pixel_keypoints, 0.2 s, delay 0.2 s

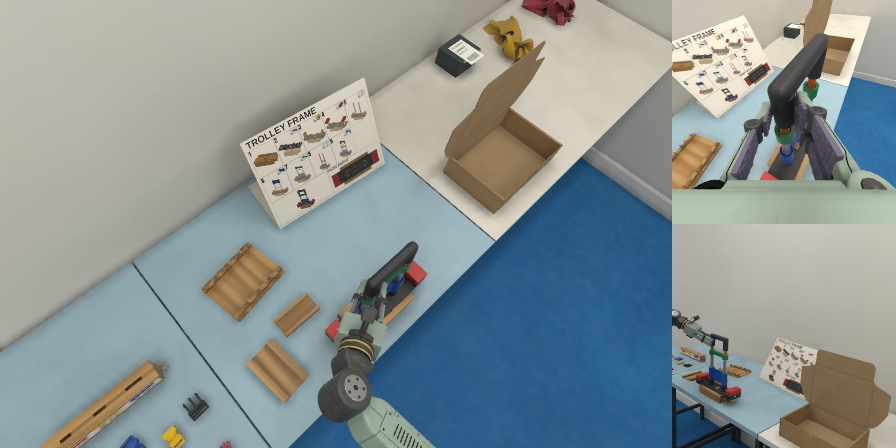R 75 142 870, 25 -57 79, 95 32 -7, 28. Base. Camera 1142, 3 -46 -89

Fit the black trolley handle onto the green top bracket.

R523666506526596505542605506 B500500500
